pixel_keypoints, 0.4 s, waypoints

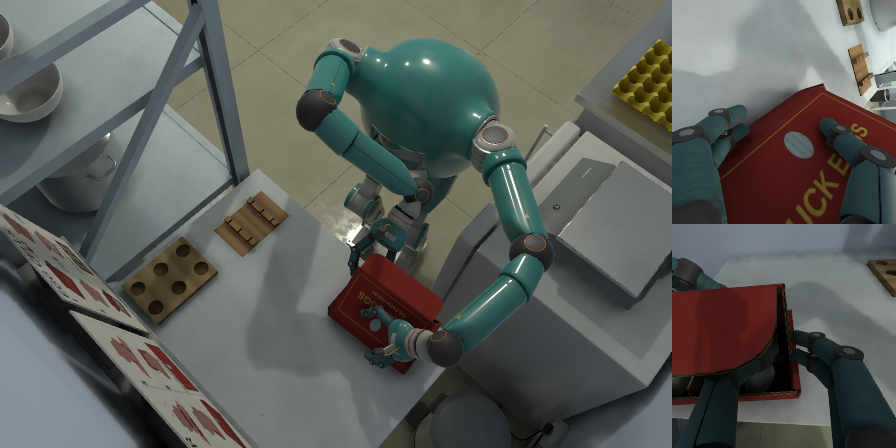R 61 118 1370, -56 82 15, -77 -58 27, 12, tips 0 -14 145, 12 15 146, -12 14 146. L 76 252 1318, -59 3 80, -19 -98 -10, 80, tips 0 49 145, 12 -48 146, -12 -48 147. Base. Camera 1376, 4 -45 -89

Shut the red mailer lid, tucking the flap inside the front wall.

R562480498543549505526533503t500493500i500507500m500506500 L568673501528629501536695501t500500500i500500500m500500500 B500499500
